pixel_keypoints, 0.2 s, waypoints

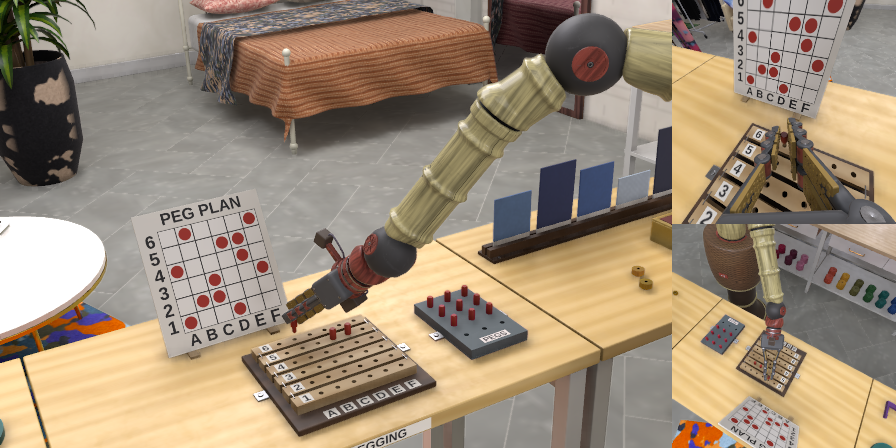R -74 161 1501, -57 42 70, 60 -36 71, 11. Camera 851, -5 -91 -41

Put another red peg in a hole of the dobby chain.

R496600502455640505462632500
